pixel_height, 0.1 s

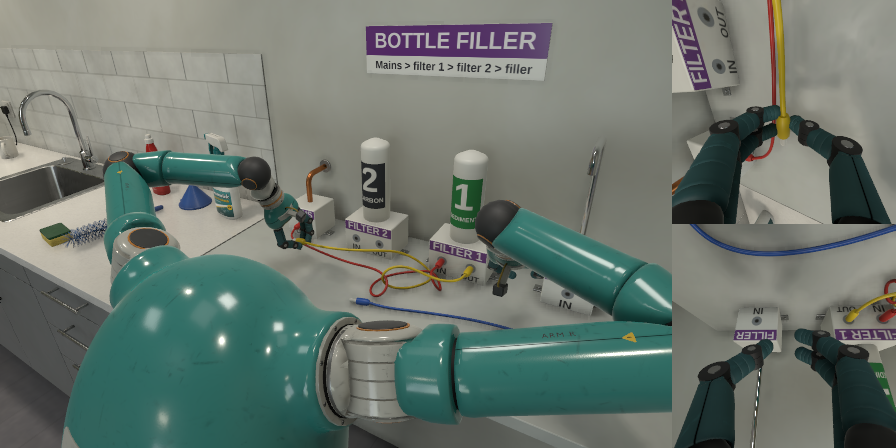R 328 491 726, 44 72 53, -81 6 58, 23, tips 0 -21 146, 12 20 147, -12 20 147. L -118 547 988, 33 89 30, -61 45 -65, 7, tips 0 13 145, 12 -11 146, -12 -13 146. Base. Camera 628, -3 46 89, 100 6 0

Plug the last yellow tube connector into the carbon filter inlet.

R523270136t500500499i500501500m500500500 L307237085513525498493t500466478i500526485m500528485 B500500500
